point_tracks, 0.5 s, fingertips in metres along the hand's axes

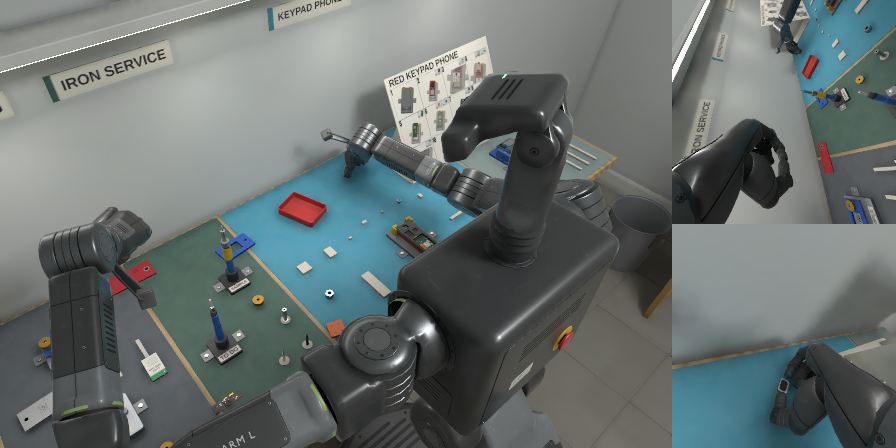R 33 -159 1488, -21 67 71, 11 -71 70, 13, tips 18 27 106, 17 67 108, 7 44 74, -10 40 66, -21 39 59. L -369 54 863, -50 38 78, -45 65 -61, 0, tips 17 -39 106, 20 -51 107, 6 -44 68, -10 -42 60, -22 -40 55. Base. Camera 1743, 1 -70 -71
0: (355.9, 137.1, 1.402)
1: (345.7, 172.8, 1.476)
2: (346.7, 165.7, 1.499)
3 thumb: (0.018, 0.027, 0.106)
4 index: (0.017, 0.067, 0.108)
5 middle: (0.007, 0.044, 0.074)
6 ring: (-0.010, 0.040, 0.066)
7 little: (-0.021, 0.039, 0.059)
10: (133.0, 228.3, 0.769)
11: (115.9, 258.6, 0.856)
12: (124.2, 250.5, 0.869)
13 thumb: (0.017, -0.039, 0.106)
14 index: (0.020, -0.051, 0.107)
15 middle: (0.006, -0.044, 0.068)
16 ring: (-0.010, -0.042, 0.060)
17 little: (-0.022, -0.040, 0.055)
base: (0.000, 0.000, 0.000)

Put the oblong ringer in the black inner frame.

0: (355.8, 137.2, 1.403)
1: (345.9, 171.9, 1.480)
2: (346.6, 166.8, 1.497)
3 thumb: (0.018, 0.032, 0.106)
4 index: (0.018, 0.058, 0.108)
10: (133.2, 228.1, 0.770)
11: (115.9, 258.6, 0.857)
12: (124.4, 250.3, 0.869)
13 thumb: (0.017, -0.041, 0.105)
14 index: (0.020, -0.050, 0.106)
16 ring: (-0.010, -0.041, 0.060)
17 little: (-0.021, -0.040, 0.054)
